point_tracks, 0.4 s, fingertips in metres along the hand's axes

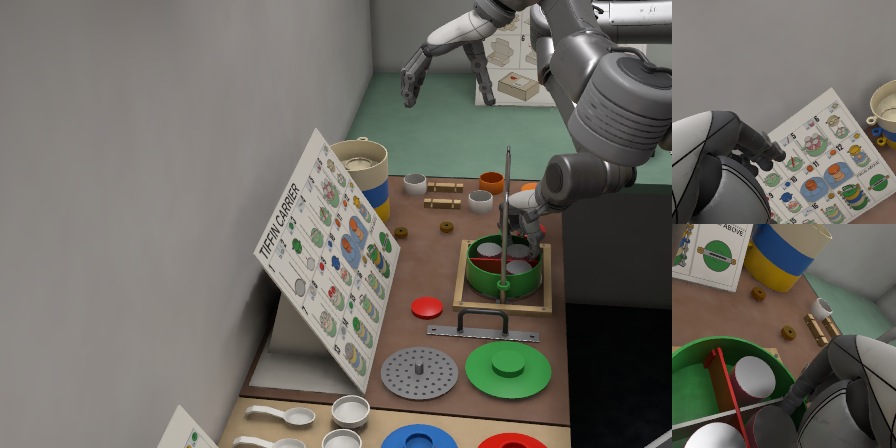R 341 46 1585, 11 81 57, -52 -45 73, 25, tips 14 21 134, 17 77 135, 7 47 72, -11 44 64. L 182 -204 1350, 7 85 53, 98 5 -21, 104, tips 9 10 133, 25 -112 135, 6 -113 135, -11 -113 131. Base. Camera 950, -7 -85 -53
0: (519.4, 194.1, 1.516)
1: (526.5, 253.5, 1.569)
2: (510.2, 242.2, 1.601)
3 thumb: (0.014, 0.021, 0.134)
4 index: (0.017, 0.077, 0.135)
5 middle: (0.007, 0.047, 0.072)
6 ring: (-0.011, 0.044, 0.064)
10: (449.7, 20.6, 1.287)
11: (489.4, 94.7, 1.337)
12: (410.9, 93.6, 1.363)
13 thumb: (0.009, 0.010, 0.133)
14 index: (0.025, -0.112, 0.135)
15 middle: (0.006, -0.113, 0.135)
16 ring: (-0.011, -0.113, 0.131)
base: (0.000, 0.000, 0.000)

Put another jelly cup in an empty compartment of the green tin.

0: (520.5, 194.9, 1.517)
1: (527.0, 254.0, 1.570)
2: (511.4, 243.2, 1.602)
3 thumb: (0.014, 0.020, 0.134)
4 index: (0.017, 0.076, 0.135)
10: (449.8, 20.6, 1.286)
11: (489.5, 94.7, 1.337)
12: (411.0, 93.6, 1.363)
